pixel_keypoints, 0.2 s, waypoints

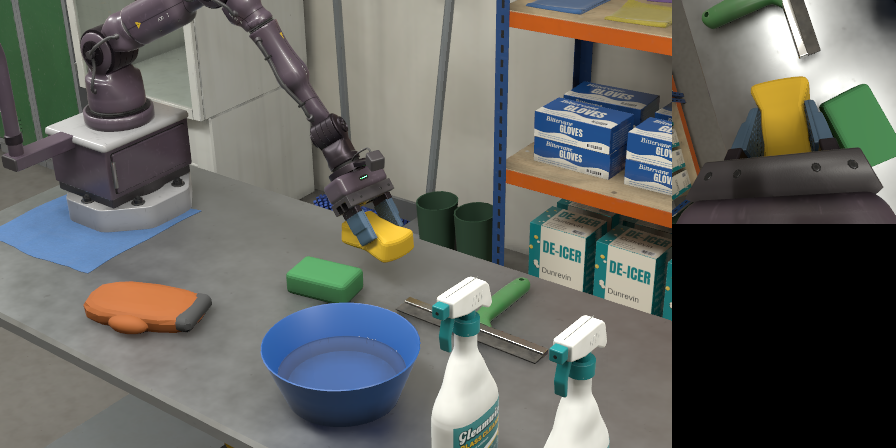R 72 10 1832, 46 89 -9, -75 33 -57, 48. Camera 926, -5 -89 -45

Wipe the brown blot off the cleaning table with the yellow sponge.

R508412500555499499528518501
